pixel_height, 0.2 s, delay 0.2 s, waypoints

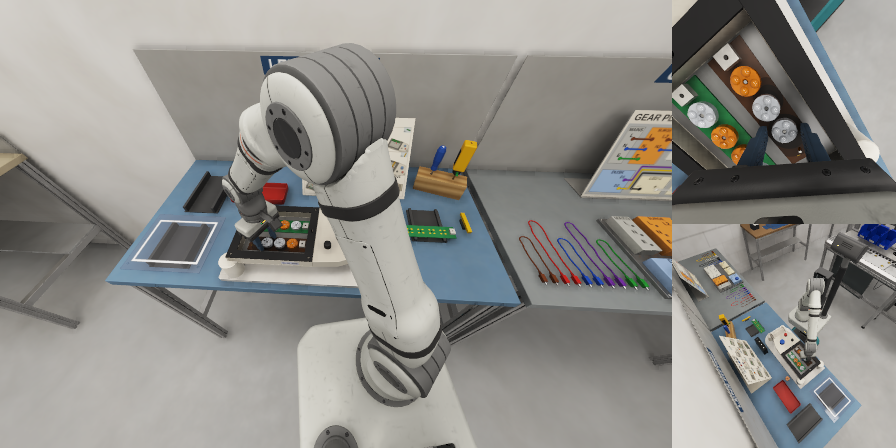R -214 567 394, 0 100 0, -55 0 -84, 44. Base. Head -8 51. Camera 641, 0 78 63, 100 0 0

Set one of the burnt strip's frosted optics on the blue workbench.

R265239074500501500494 B501500500
